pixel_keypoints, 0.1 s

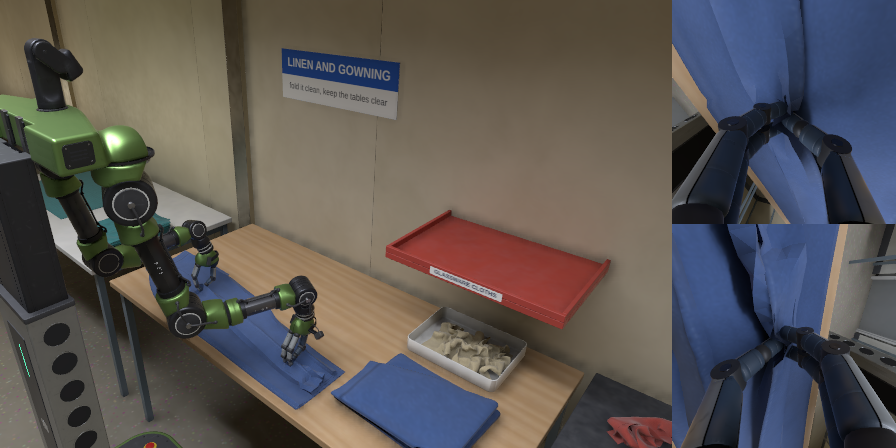R -145 425 1583, -35 94 2, -50 -18 -85, 0, tips 0 -10 146, 12 4 147, -12 5 147. L -526 244 1971, -23 96 17, 88 13 46, 0, tips 0 6 146, 12 -5 148, -12 -5 147. Base. Camera 1107, 1 -90 -43

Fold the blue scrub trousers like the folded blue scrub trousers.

R465643491455695498450697493t500529482i500477488m500476486 L368545492366589495361589495t500469480i500526485m500525486 B500500500
